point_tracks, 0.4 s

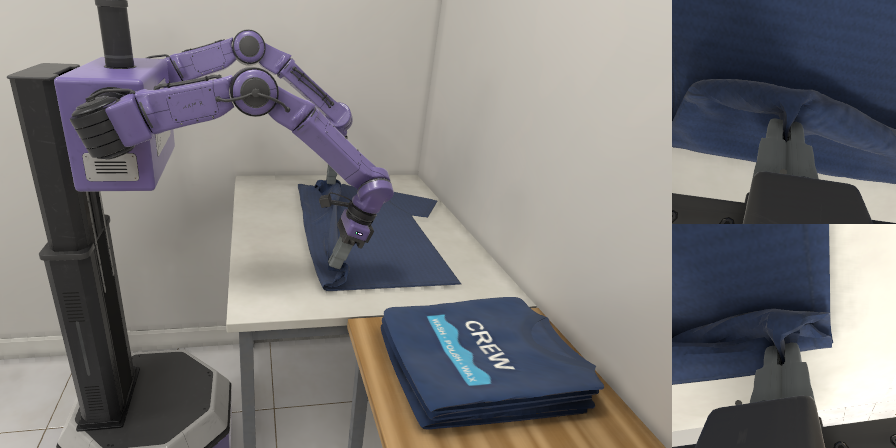R 0 91 1153, -42 84 34, 15 44 -89, 4. L -16 -147 1576, -13 90 42, 15 44 -89, 4. Base. Camera 638, 6 -90 -44
0: (356.4, 218.7, 1.111)
1: (334.2, 258.0, 1.163)
2: (335.7, 263.0, 1.142)
10: (334.8, 143.7, 1.525)
11: (330.6, 180.0, 1.565)
12: (329.5, 177.4, 1.586)
base: (0.000, 0.000, 0.000)

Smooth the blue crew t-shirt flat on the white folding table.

0: (341.9, 207.9, 1.093)
1: (323.4, 249.6, 1.146)
2: (324.5, 253.8, 1.128)
10: (322.5, 128.4, 1.498)
11: (319.0, 165.6, 1.540)
12: (318.3, 163.5, 1.557)
